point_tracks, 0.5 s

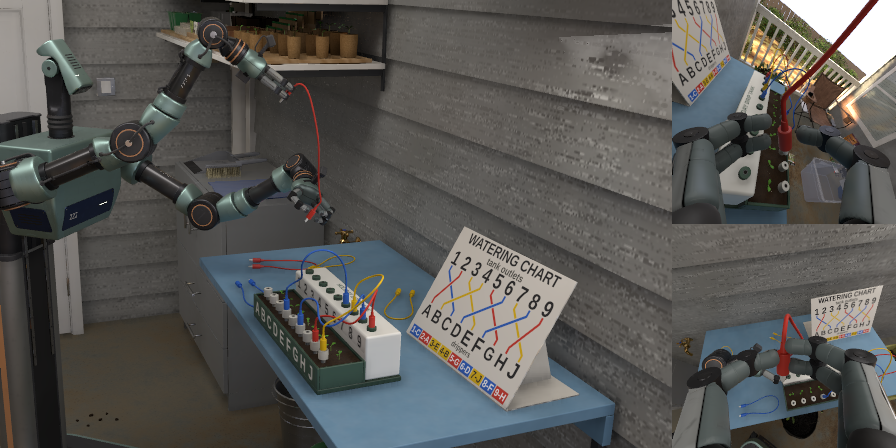R -111 -314 2005, 76 55 35, 23 28 -93, 6, tips 0 -13 129, 12 9 131, -12 11 131. L -58 -23 2102, 17 54 -82, -81 -40 -43, 24, tips 0 21 129, 12 -20 131, -12 -20 130. Base. Camera 842, 2 -96 -28
0: (250.1, 62.4, 1.962)
1: (288.4, 92.5, 2.016)
2: (290.3, 93.8, 1.993)
3: (0.000, -0.013, 0.129)
4: (0.012, 0.009, 0.131)
5: (-0.012, 0.011, 0.131)
10: (305.4, 189.6, 2.200)
11: (305.0, 210.2, 2.092)
12: (319.2, 217.2, 2.111)
13: (0.000, 0.021, 0.129)
14: (0.012, -0.020, 0.131)
15: (-0.012, -0.020, 0.130)
base: (0.000, 0.000, 0.000)

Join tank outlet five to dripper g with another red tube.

0: (250.1, 62.3, 1.963)
1: (288.6, 92.5, 2.014)
2: (290.1, 93.6, 1.996)
3: (0.000, 0.000, 0.120)
4: (0.012, -0.002, 0.125)
5: (-0.012, -0.001, 0.124)
10: (305.0, 189.4, 2.202)
11: (307.3, 211.0, 2.097)
12: (316.6, 215.5, 2.110)
13: (0.000, 0.014, 0.129)
14: (0.012, -0.010, 0.131)
15: (-0.012, -0.011, 0.130)
